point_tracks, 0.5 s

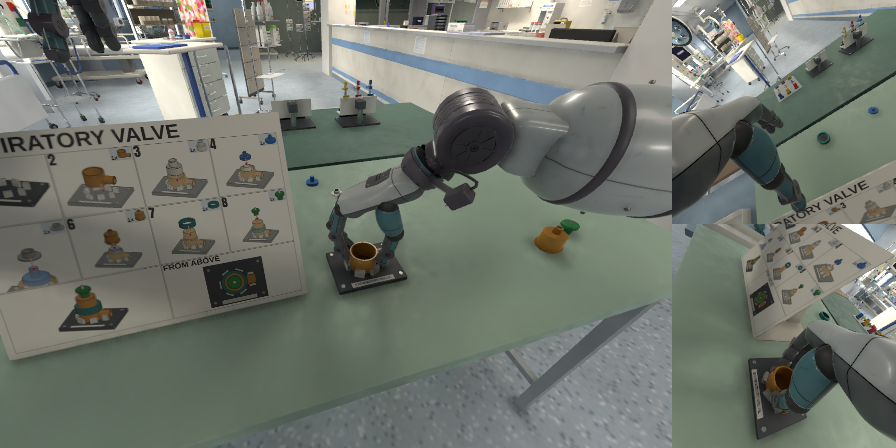R 47 48 477, 0 79 62, -94 -21 26, 44, tips 22 23 153, 30 87 155, 5 87 154. L -339 -245 355, -1 79 62, 27 60 -76, 119, tips 21 14 152, 30 -130 154, 6 -130 154. Base. Camera 381, 0 -79 -62
0: (365.9, 192.9, 0.403)
1: (378.7, 254.0, 0.469)
2: (344.3, 245.8, 0.486)
3: (0.022, 0.023, 0.153)
4: (0.030, 0.087, 0.155)
5: (0.005, 0.087, 0.154)
10: (16.7, -96.8, 0.281)
11: (54.3, 44.6, 0.302)
12: (103.0, 37.1, 0.407)
13: (0.021, 0.014, 0.152)
14: (0.030, -0.130, 0.154)
15: (0.006, -0.130, 0.154)
base: (0.000, 0.000, 0.000)

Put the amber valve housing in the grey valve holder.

0: (365.9, 193.9, 0.404)
1: (383.1, 255.8, 0.468)
2: (340.3, 245.6, 0.489)
3: (0.021, 0.014, 0.153)
4: (0.030, 0.100, 0.155)
5: (0.005, 0.098, 0.154)
10: (17.1, -96.4, 0.281)
11: (54.6, 44.7, 0.302)
12: (103.2, 37.2, 0.408)
